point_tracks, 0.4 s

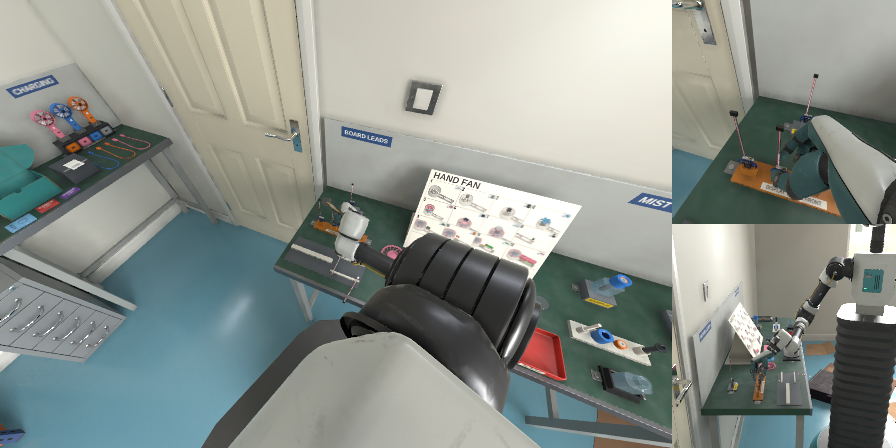R -7 -19 861, -48 33 81, 44 -71 55, 7, tips 15 31 124, 16 63 126, 6 44 75, -10 40 66, -21 39 59. Base. Head -48 52. Camera 1540, 0 -61 -79
0: (349.8, 205.8, 0.764)
1: (331.7, 220.6, 0.854)
2: (334.8, 215.7, 0.869)
3: (0.015, 0.031, 0.124)
4: (0.016, 0.063, 0.126)
5: (0.006, 0.044, 0.075)
6: (-0.010, 0.040, 0.066)
7: (-0.021, 0.039, 0.059)
base: (0.000, 0.000, 0.000)
head: (-0.838, 0.908)

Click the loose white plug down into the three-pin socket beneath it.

0: (349.7, 206.1, 0.764)
1: (331.7, 220.4, 0.856)
2: (334.9, 215.7, 0.870)
